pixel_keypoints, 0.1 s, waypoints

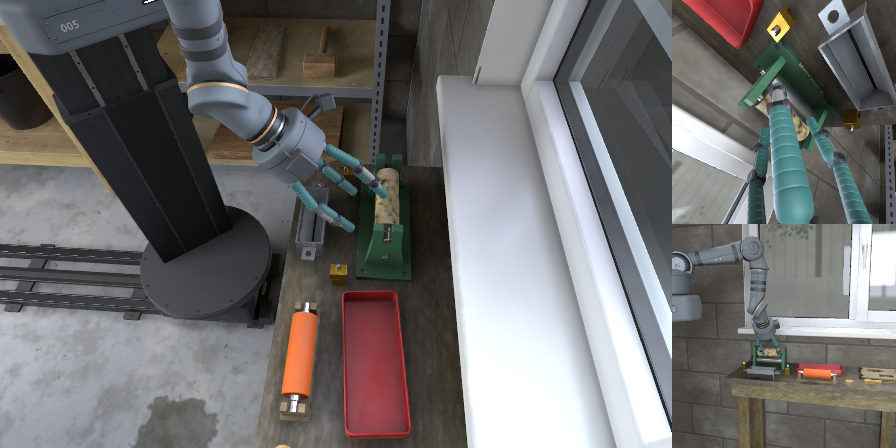R 40 -38 742, 66 47 58, -74 34 58, 77. Camera 702, -2 -58 -82

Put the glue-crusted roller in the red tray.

R487384503554431512508460506
